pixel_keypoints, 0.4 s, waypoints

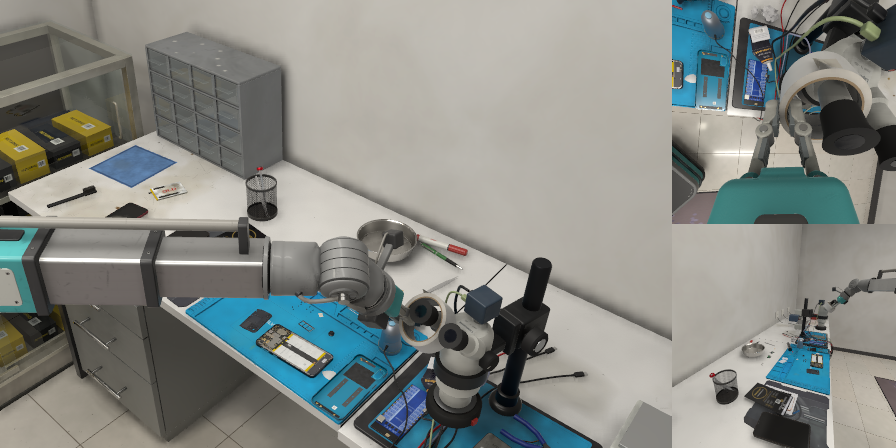R 105 146 1038, 48 44 76, 83 4 -55, 7. Camera 1016, 3 -82 -58

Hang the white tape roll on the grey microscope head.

R533597501554636505579641497
